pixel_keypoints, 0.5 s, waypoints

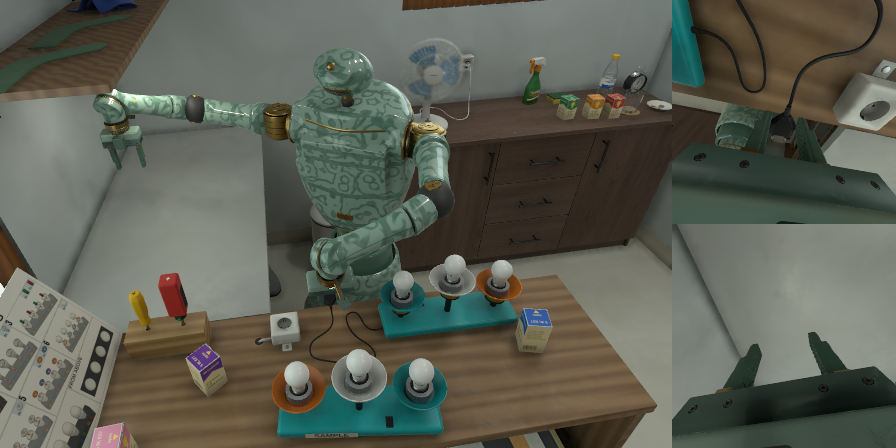R -663 -194 1477, 3 79 61, 99 -11 10, 66. L -16 197 1186, -2 60 80, -99 11 -11, 34. Base. Camera 949, -3 -79 -61

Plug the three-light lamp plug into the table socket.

R284359500 L473546528474610483481609480 B500500500
